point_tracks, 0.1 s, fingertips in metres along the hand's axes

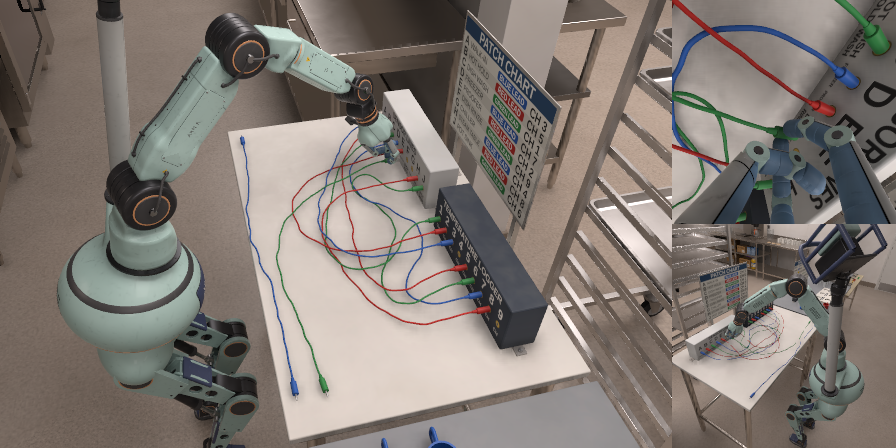R 140 -177 1613, 39 60 70, 89 -45 -12, 17, tips 0 28 100, 11 2 143, -11 2 143. Base. Camera 1037, 0 -73 -68
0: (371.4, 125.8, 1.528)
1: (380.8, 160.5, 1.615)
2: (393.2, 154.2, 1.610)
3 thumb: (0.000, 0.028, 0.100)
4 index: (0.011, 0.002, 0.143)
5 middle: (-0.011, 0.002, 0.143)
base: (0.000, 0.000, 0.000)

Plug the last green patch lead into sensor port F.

0: (371.8, 125.5, 1.528)
1: (383.3, 159.1, 1.614)
2: (390.8, 155.3, 1.611)
4 index: (-0.007, -0.001, 0.132)
5 middle: (0.007, -0.001, 0.132)
